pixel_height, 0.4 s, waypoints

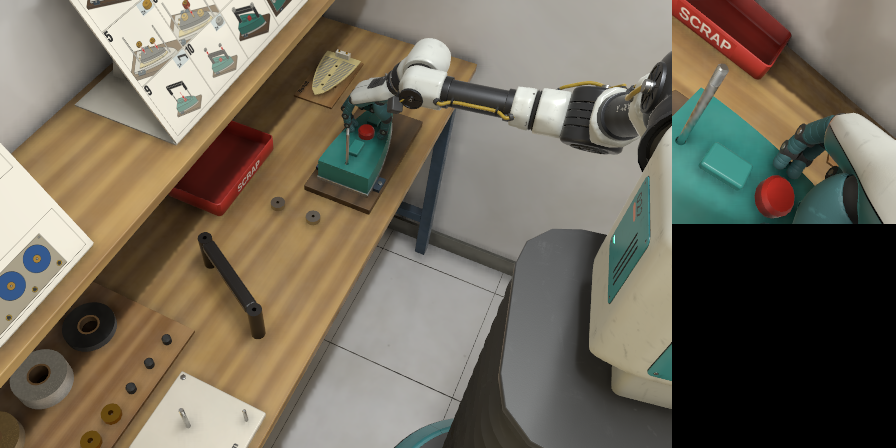R 72 947 979, 0 100 0, -90 0 44, 47, tips 15 16 124, 24 77 125, 6 77 125, -10 40 66, -21 39 59. Base. Camera 1035, 1 79 61, 100 -1 0

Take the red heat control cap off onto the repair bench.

R366128088500498500477t500512500i500489500m500488500r500500500l500500499 B500499500
